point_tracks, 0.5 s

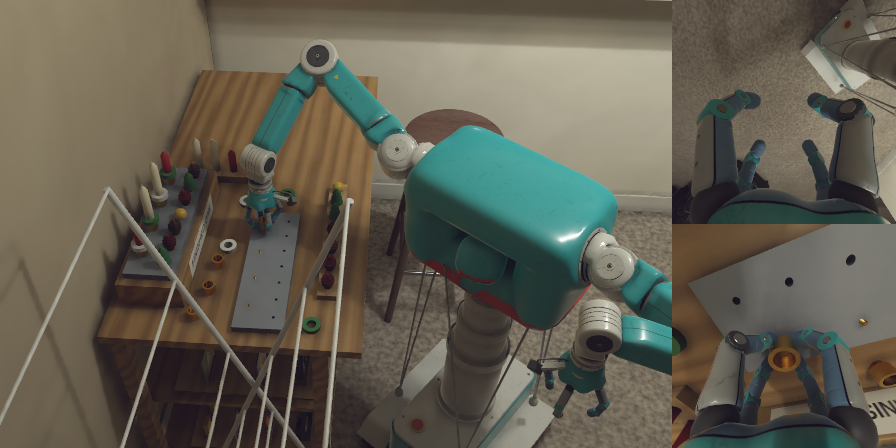R -192 -3 1870, 0 72 69, -92 27 -29, 26, tips 0 -19 122, 20 0 122, 0 20 122, -20 0 122. L 436 323 1297, 1 72 70, -74 -46 49, 70, tips 0 42 123, 41 0 123, 0 -41 123, -42 0 123. Base. Camera 2100, 0 -72 -70
0: (260.0, 187.9, 1.787)
1: (271.4, 219.5, 1.876)
2: (255.3, 224.2, 1.863)
3: (0.000, -0.019, 0.122)
4: (0.020, 0.000, 0.122)
5: (0.000, 0.020, 0.122)
6: (-0.020, 0.000, 0.122)
10: (585.1, 359.1, 1.214)
11: (548.2, 382.8, 1.319)
12: (591.9, 411.0, 1.275)
13: (0.000, 0.042, 0.123)
14: (0.041, 0.000, 0.123)
15: (0.000, -0.041, 0.123)
16: (-0.042, 0.000, 0.123)
base: (0.000, 0.000, 0.000)

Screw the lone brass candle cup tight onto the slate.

0: (259.8, 187.6, 1.786)
1: (267.3, 224.1, 1.862)
2: (258.9, 219.0, 1.877)
3: (0.000, -0.007, 0.116)
4: (0.003, 0.000, 0.114)
5: (0.000, 0.002, 0.113)
6: (-0.003, 0.000, 0.114)
10: (585.0, 359.2, 1.214)
11: (548.0, 382.8, 1.319)
12: (591.9, 411.2, 1.275)
13: (0.000, 0.042, 0.124)
14: (0.042, 0.000, 0.123)
15: (0.000, -0.042, 0.123)
